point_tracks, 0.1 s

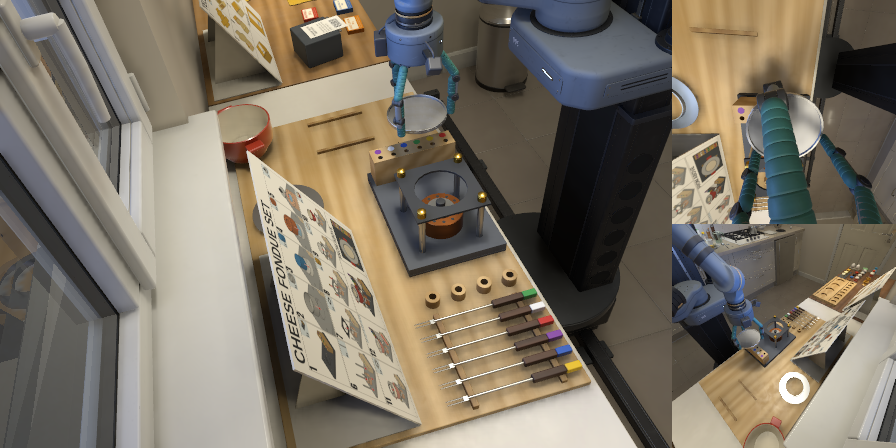R 160 -218 1115, 13 67 74, 51 -68 52, 116. Base. Camera 1662, -13 -67 -73
0: (414.2, 59.7, 1.027)
1: (400.1, 133.4, 1.080)
2: (430.4, 93.7, 1.151)
base: (0.000, 0.000, 0.000)

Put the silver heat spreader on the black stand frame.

0: (421.0, 69.6, 0.987)
1: (409.5, 145.1, 1.038)
2: (433.7, 105.2, 1.110)
